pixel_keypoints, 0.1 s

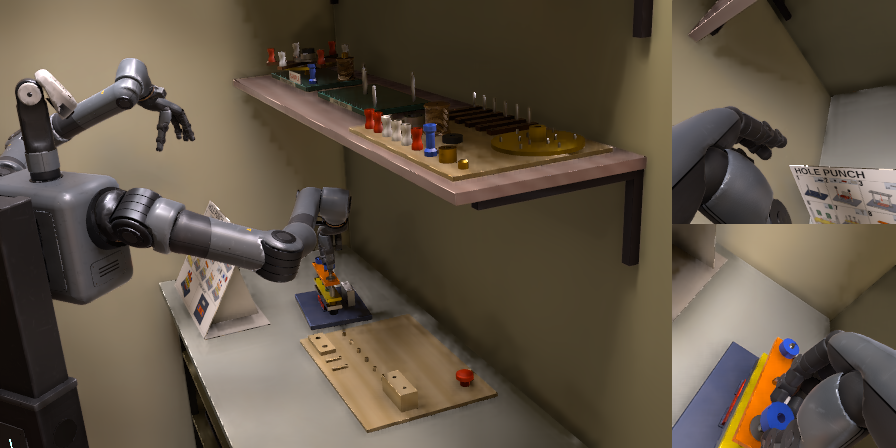R -19 101 2116, 7 95 32, -15 -31 94, 22, tips 17 26 123, 25 65 125, 6 65 125, -14 43 56. L -436 -223 2154, 7 94 33, -49 32 -81, 96, tips 17 13 122, 29 -106 123, 6 -107 125, -18 -107 121. Base. Camera 1779, -7 -94 -33

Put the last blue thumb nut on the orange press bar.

R489494501493560504491554498t501510497i500495499m500494498r500500500 L332310500 B500500500
